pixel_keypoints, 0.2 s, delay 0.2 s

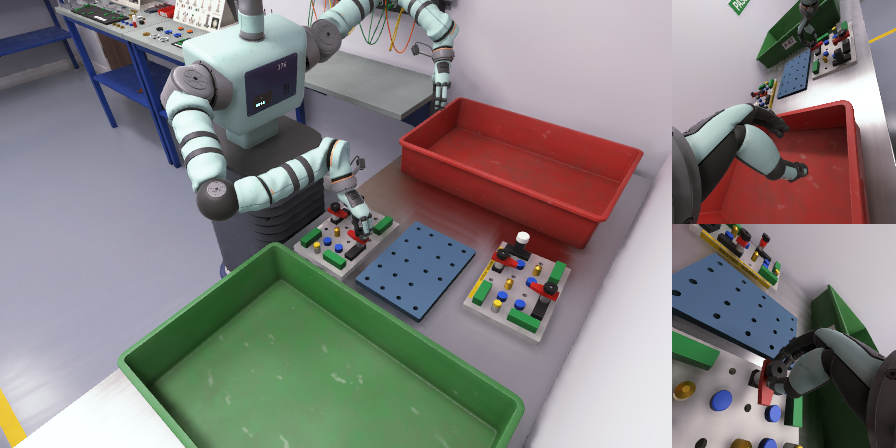R 62 17 1026, 4 74 67, 50 57 -65, 20, tips 13 23 104, 20 56 105, 5 56 105. L 308 -372 1241, 3 74 67, -2 -67 74, 50, tips 13 -8 104, 20 -70 105, 5 -71 105. Base. Camera 783, -3 -74 -67

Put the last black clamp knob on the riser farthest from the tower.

R523453503520500506527518498t499499500i500501500m500501500 L605258500597309502602326497t500500500i500500500m500500500 B500500500
